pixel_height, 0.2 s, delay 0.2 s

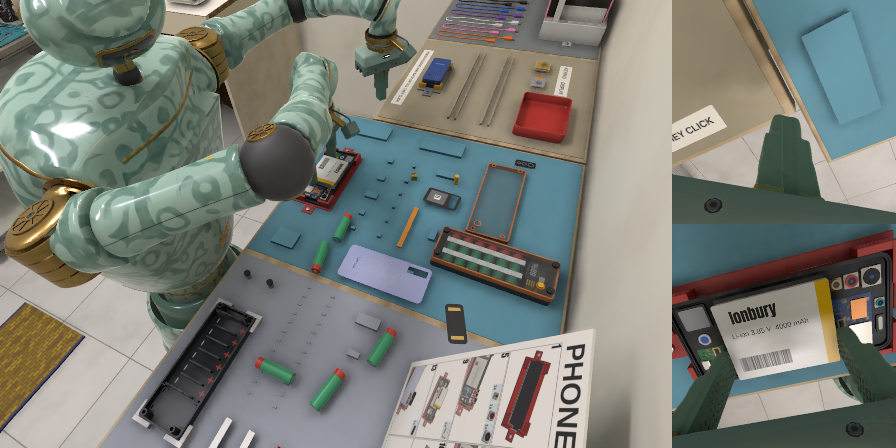R -81 575 642, -4 100 0, -44 -1 -90, 79. L 64 539 844, 0 100 1, -91 1 -41, 0. Base. Camera 610, -7 77 63, 100 9 0

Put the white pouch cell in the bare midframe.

R322166028500501499496 L380093071 B500500500
